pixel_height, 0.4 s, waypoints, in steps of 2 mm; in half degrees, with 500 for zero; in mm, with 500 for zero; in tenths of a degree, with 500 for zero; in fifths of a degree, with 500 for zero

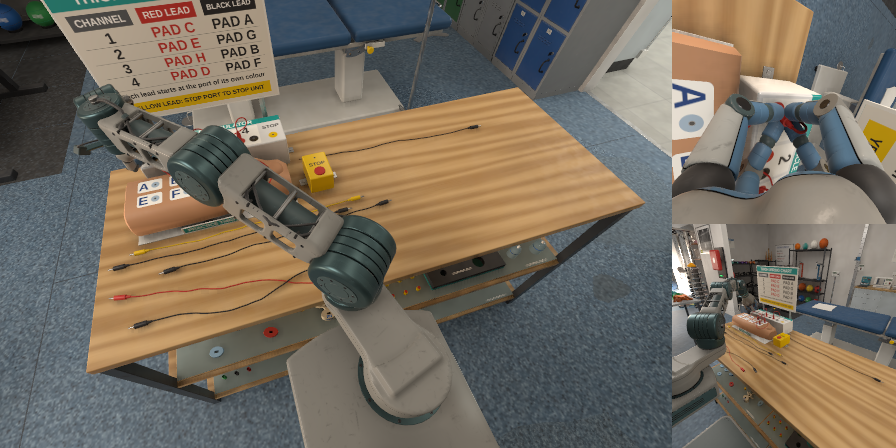R -506 579 621, -30 84 45, 28 -38 88, 7, tips 0 -13 155, 14 0 155, 0 13 155, -13 0 155. Base. Head -18 56. Camera 1527, 0 83 56, 100 0 0

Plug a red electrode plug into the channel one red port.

R146155467499500499493t500513493i477500486m500478486r522500486 E501500
